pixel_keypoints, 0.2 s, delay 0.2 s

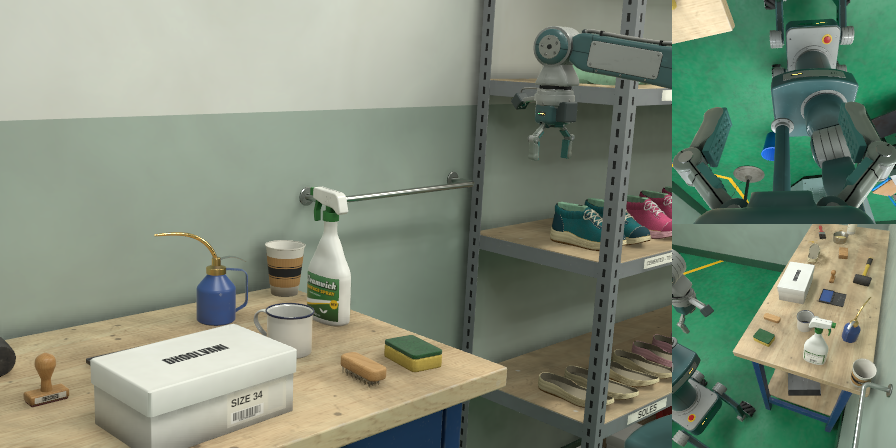R 389 -118 1573, -3 98 20, 84 -9 53, 70. Base. Camera 551, 3 -98 -20

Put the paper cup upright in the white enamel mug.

R716303500693404500728401500 B512492502
